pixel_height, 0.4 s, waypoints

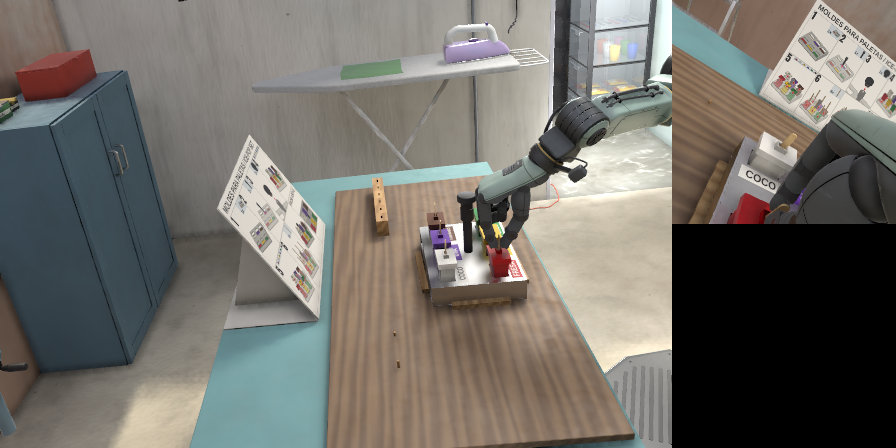R 238 602 1090, -9 100 1, -98 -9 20, 0, tips 19 45 149, 22 64 150, 8 54 76, -14 52 67. Base. Camera 724, -5 44 90, 99 12 0

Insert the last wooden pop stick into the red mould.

R497237126501500500505t500494500i499508500m500499504r500498506 B499500500
